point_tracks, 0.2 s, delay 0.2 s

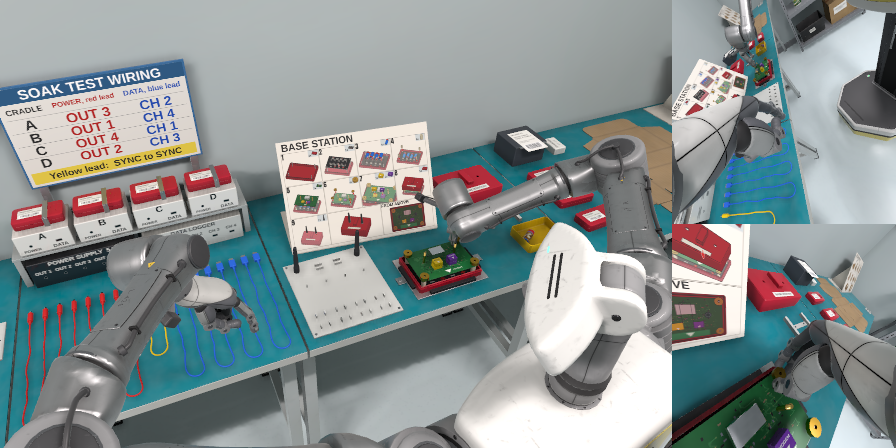R 323 36 1416, 0 76 65, 65 -50 58, 13, tips 16 34 134, 25 65 135, 6 62 134, -11 47 61. L -214 202 953, -11 81 58, -80 28 -53, 0, tips 27 -85 102, 31 -119 131, 6 -44 70, -11 -41 63. Base. Camera 998, -1 -76 -65
0: (463.5, 201.2, 1.338)
1: (453.1, 239.9, 1.406)
2: (459.6, 233.5, 1.426)
3: (0.016, 0.034, 0.134)
4: (0.025, 0.065, 0.135)
5: (0.006, 0.062, 0.134)
6: (-0.011, 0.047, 0.061)
10: (214.1, 286.6, 0.884)
11: (210.5, 338.2, 0.948)
12: (220.7, 333.8, 0.959)
13: (0.027, -0.085, 0.102)
14: (0.031, -0.119, 0.131)
15: (0.006, -0.044, 0.070)
16: (-0.011, -0.041, 0.063)
base: (0.000, 0.000, 0.000)

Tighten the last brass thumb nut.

0: (462.0, 201.0, 1.338)
1: (452.3, 237.3, 1.414)
2: (459.2, 235.6, 1.419)
3: (0.017, 0.053, 0.128)
4: (0.024, 0.056, 0.132)
5: (0.006, 0.059, 0.133)
10: (213.9, 286.6, 0.884)
11: (210.3, 338.2, 0.948)
12: (220.6, 333.9, 0.959)
13: (0.027, -0.085, 0.103)
15: (0.006, -0.043, 0.070)
16: (-0.010, -0.040, 0.064)
